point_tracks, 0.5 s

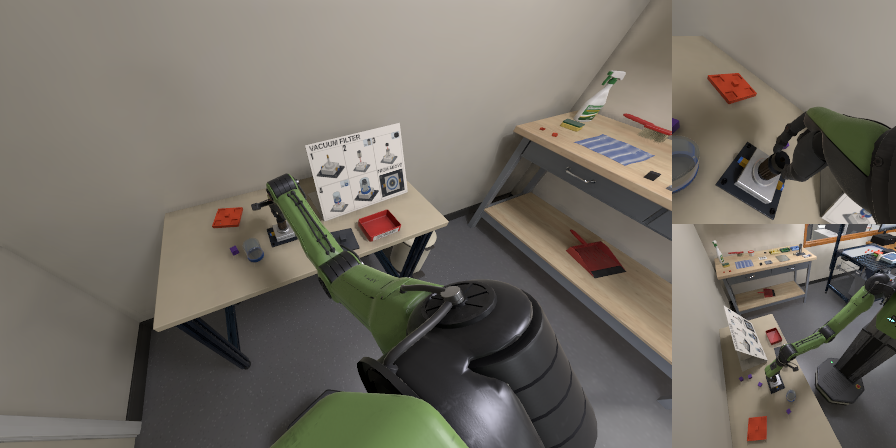R -202 -30 822, 0 67 74, -42 -68 60, 2, tips 1 34 124, 27 59 125, 7 44 71, -10 41 62. Head -38 48. Camera 1544, 0 -67 -74
0: (271.8, 188.4, 0.733)
1: (279.5, 216.6, 0.816)
2: (277.8, 212.6, 0.829)
3: (0.001, 0.034, 0.124)
4: (0.027, 0.059, 0.125)
5: (0.007, 0.044, 0.071)
6: (-0.010, 0.041, 0.062)
head: (-0.664, 0.838)

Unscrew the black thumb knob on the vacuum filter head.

0: (271.9, 188.5, 0.734)
1: (280.1, 217.9, 0.812)
2: (277.3, 211.4, 0.834)
3: (0.009, 0.024, 0.124)
4: (0.021, 0.069, 0.125)
head: (-0.661, 0.838)
